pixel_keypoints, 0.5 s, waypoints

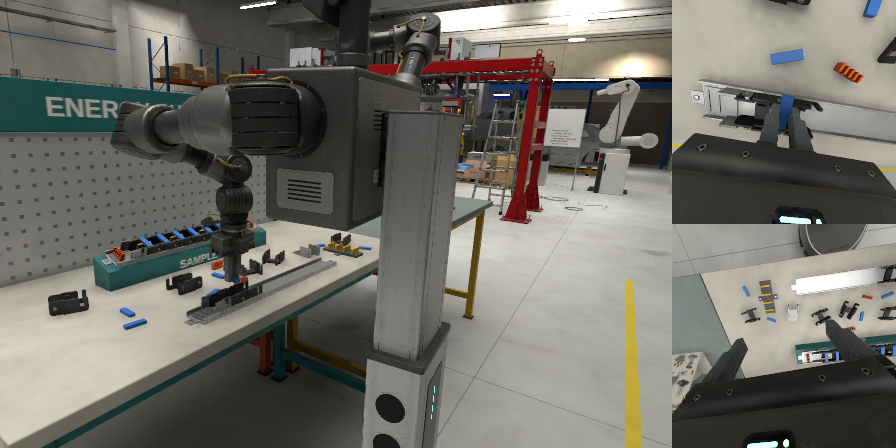R 14 -306 1424, -4 97 23, -47 19 -86, 110. L -277 138 1126, -10 96 28, 60 -17 78, 14. Base. Camera 476, 4 -97 -23

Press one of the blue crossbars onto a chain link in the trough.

R505308500512363500494364500 L409519507410580501405583511 B500500500
